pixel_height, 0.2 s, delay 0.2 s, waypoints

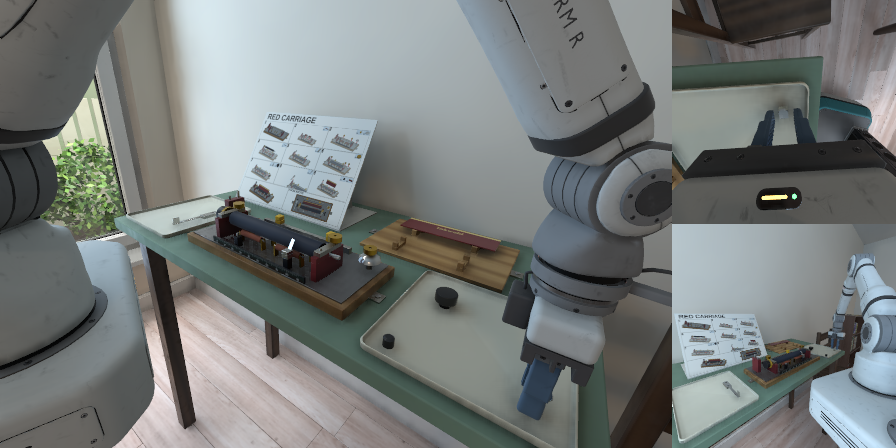R 218 276 237, 0 100 0, -58 0 -81, 27. Base. Camera 307, 1 37 93, 100 -4 0

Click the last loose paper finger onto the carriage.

R529398019501500500500 B500500500
